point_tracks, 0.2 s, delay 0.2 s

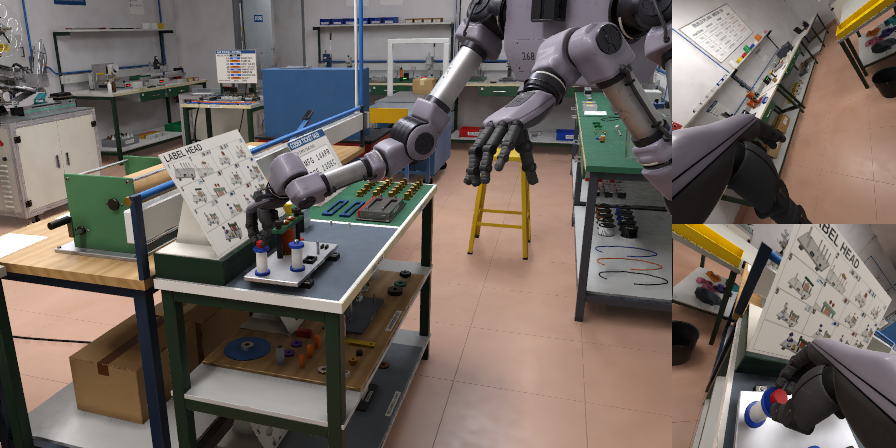R -190 40 1557, -2 95 32, -65 -25 72, 18, tips 15 30 124, 22 64 125, 5 64 125, -12 42 56, -28 40 51. L 264 -74 976, -1 100 10, 91 -3 42, 96, tips 15 12 123, 26 -105 124, 5 -106 125, -16 -106 122, -40 -102 103. Base. Camera 1424, -2 -95 -30
0: (258.3, 193.0, 1.519)
1: (263.7, 241.0, 1.543)
2: (255.2, 236.9, 1.571)
3: (0.015, 0.030, 0.124)
4: (0.022, 0.064, 0.125)
5: (0.005, 0.064, 0.125)
6: (-0.012, 0.042, 0.056)
7: (-0.028, 0.040, 0.051)
10: (505.5, 99.2, 0.964)
11: (531.0, 176.5, 1.000)
12: (472.5, 176.2, 0.952)
13: (0.015, 0.012, 0.123)
14: (0.026, -0.105, 0.124)
15: (0.005, -0.106, 0.125)
16: (-0.016, -0.106, 0.122)
17: (-0.040, -0.102, 0.103)
base: (0.000, 0.000, 0.000)

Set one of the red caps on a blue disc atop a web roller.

0: (258.2, 193.1, 1.519)
1: (265.4, 241.8, 1.538)
2: (253.6, 236.1, 1.576)
3: (0.015, 0.022, 0.124)
4: (0.023, 0.071, 0.125)
5: (0.005, 0.071, 0.125)
6: (-0.012, 0.040, 0.063)
7: (-0.028, 0.039, 0.055)
10: (505.5, 99.2, 0.964)
11: (530.9, 176.4, 1.000)
12: (472.5, 176.2, 0.952)
